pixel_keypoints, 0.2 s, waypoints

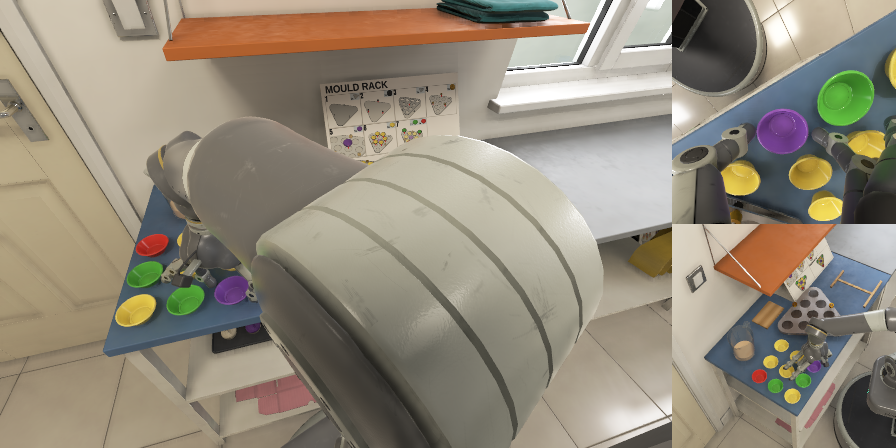R -212 126 615, -3 73 68, -95 -23 20, 76, tips 0 -51 176, 30 124 157, 0 49 178, -30 125 157. Base. Head -31 42. Camera 1300, 0 -74 -67

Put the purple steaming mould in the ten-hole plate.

R381532500414600502376583498t500504500i500500500m500496500r500500500 B500500500 E501500
